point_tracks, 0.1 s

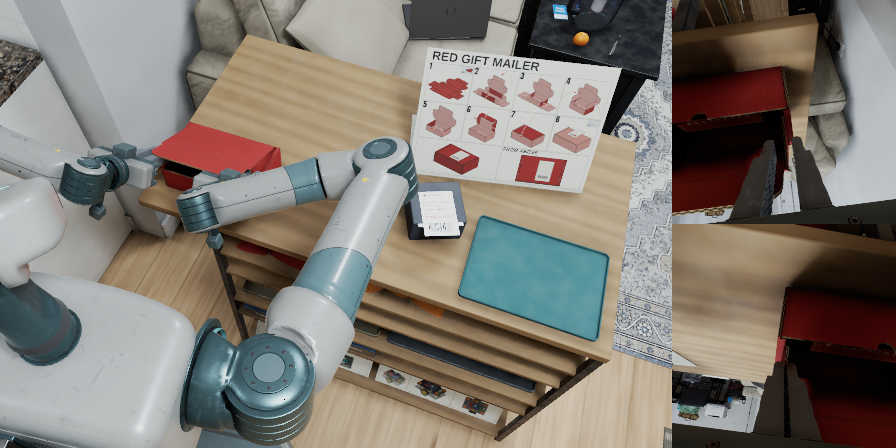R -182 -104 1276, 24 -30 92, -94 -29 15, 2. L -387 -154 1274, 24 -30 92, -94 -29 15, 20. Base. Camera 2003, 3 -52 -85
0: (230.2, 189.4, 1.165)
1: (257.0, 177.1, 1.274)
2: (247.9, 174.3, 1.278)
10: (127.7, 164.3, 1.163)
11: (150.8, 150.5, 1.277)
12: (167.1, 155.5, 1.271)
base: (0.000, 0.000, 0.000)

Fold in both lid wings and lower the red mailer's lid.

0: (230.9, 189.6, 1.167)
1: (257.2, 177.8, 1.276)
2: (248.7, 175.2, 1.279)
10: (111.7, 156.5, 1.158)
11: (137.1, 144.7, 1.273)
12: (153.2, 149.7, 1.266)
